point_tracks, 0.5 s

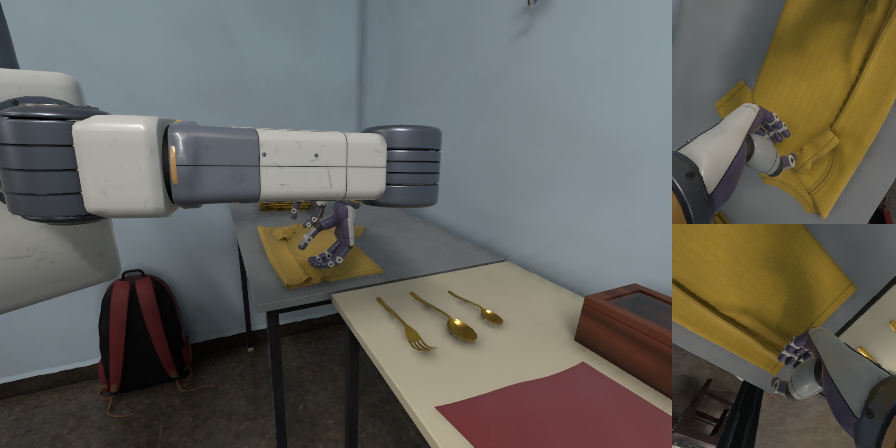R -59 64 763, -81 57 -12, 48 77 43, 27, tips 15 26 124, 21 67 125, 4 68 125, -12 68 121, -27 70 109. L -106 -14 1037, -53 77 36, -83 -56 0, 26, tips 15 -26 125, 21 -68 126, 4 -68 125, -12 -67 121, -28 -70 109. Camera 1142, 0 -95 -31
0: (351.7, 221.0, 0.777)
1: (303.0, 243.8, 0.753)
2: (313.7, 259.1, 0.773)
3: (0.015, 0.026, 0.124)
4: (0.021, 0.067, 0.125)
5: (0.004, 0.068, 0.125)
6: (-0.012, 0.068, 0.121)
7: (-0.027, 0.070, 0.109)
10: (320.2, 186.6, 0.994)
11: (293.8, 214.2, 1.037)
12: (306.3, 222.8, 1.037)
13: (0.015, -0.026, 0.125)
14: (0.021, -0.068, 0.126)
15: (0.004, -0.068, 0.125)
16: (-0.012, -0.067, 0.121)
17: (-0.028, -0.070, 0.109)

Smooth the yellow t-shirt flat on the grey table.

0: (353.5, 200.9, 0.764)
1: (309.6, 233.4, 0.752)
2: (323.7, 246.1, 0.773)
4: (0.021, 0.068, 0.125)
6: (-0.013, 0.068, 0.122)
7: (-0.027, 0.070, 0.110)
10: (319.0, 172.8, 0.992)
11: (298.6, 206.0, 1.035)
12: (312.4, 212.1, 1.032)
13: (0.016, -0.026, 0.125)
14: (0.021, -0.067, 0.126)
16: (-0.012, -0.067, 0.122)
